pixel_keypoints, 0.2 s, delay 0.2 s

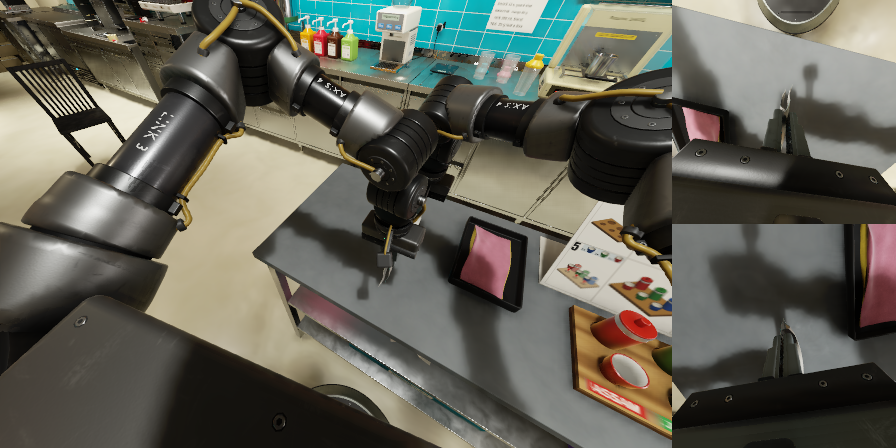R 221 -43 637, 7 60 80, 85 38 -36, 2. L 121 79 530, 12 63 76, -85 -34 41, 8. Base. Head 20 49. Camera 594, 0 -66 -75

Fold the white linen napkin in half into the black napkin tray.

R611421502597471501602473505 L575497511570544504580548506
